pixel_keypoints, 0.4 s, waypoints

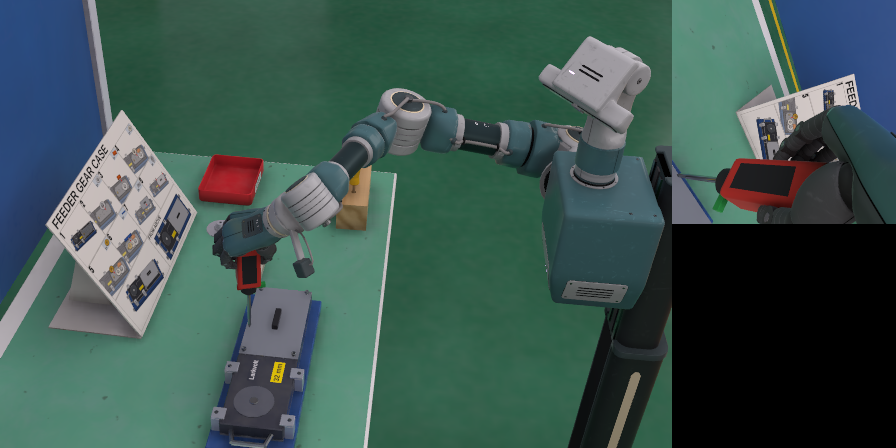R -158 64 1538, -8 39 92, -99 8 -12, 37, tips 16 18 124, 21 68 125, 3 70 125, -13 71 121, -28 67 109. Base. Camera 1236, 3 -80 -60

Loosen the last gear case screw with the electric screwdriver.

R421469549433509545410511546t501534490i499482494m501490497r500497499l501499500 B500500500
